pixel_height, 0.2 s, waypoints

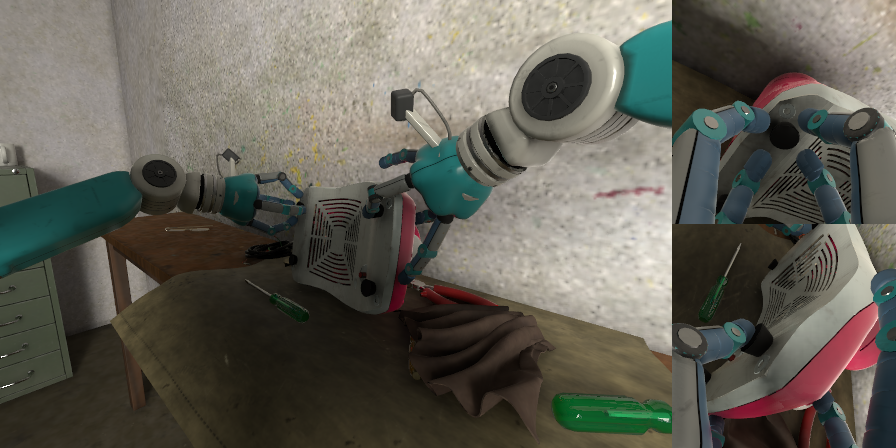R 72 74 399, -47 53 70, 88 21 43, 55, tips 0 -34 123, 75 0 122, 0 34 123, -78 0 120. L -74 92 573, 84 22 49, 22 -97 6, 30, tips 0 22 123, 22 0 122, 0 -22 122, -22 0 123. Head 44 12. Camera 234, 0 21 98, 100 0 0

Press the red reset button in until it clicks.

R394213161500500501485t500520493i500500500m500472489r503500501 L292206143500500500503t500501500i501500501m500498501r499500500 E500500
